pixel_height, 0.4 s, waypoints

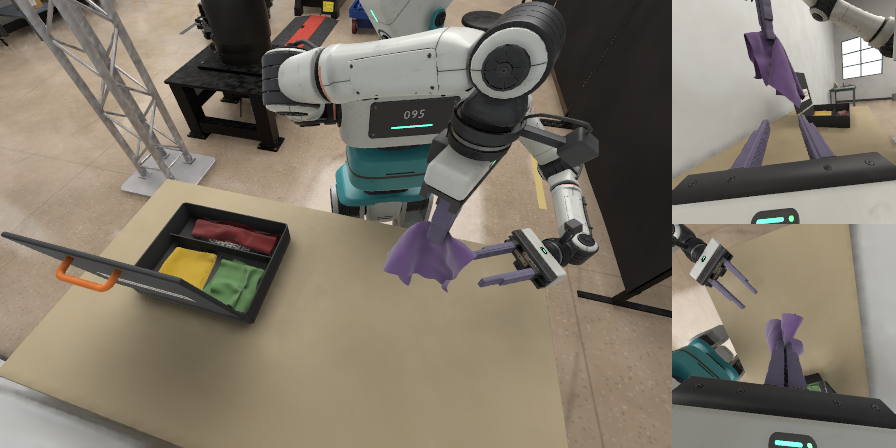R 149 375 270, -1 100 0, -66 0 -75, 2. L 295 580 319, -97 -7 -23, -23 0 97, 53. Base. Camera 780, -2 79 61, 100 2 0

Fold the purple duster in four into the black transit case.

R439230408500475500502 L470265205499501507497 B500500500
